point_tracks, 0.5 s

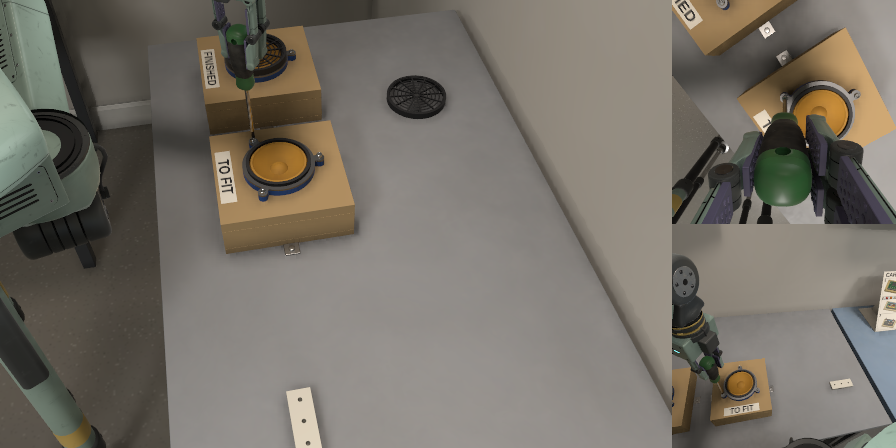R -132 -247 1001, 0 64 77, 93 28 -24, 31. Base. Camera 873, 0 -64 -77
0: (230.5, -32.9, 0.909)
1: (223.9, 41.8, 1.007)
2: (257.0, 50.0, 0.995)
base: (0.000, 0.000, 0.000)

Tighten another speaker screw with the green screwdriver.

0: (230.2, -30.3, 0.909)
1: (227.4, 52.7, 0.995)
2: (251.7, 43.6, 1.008)
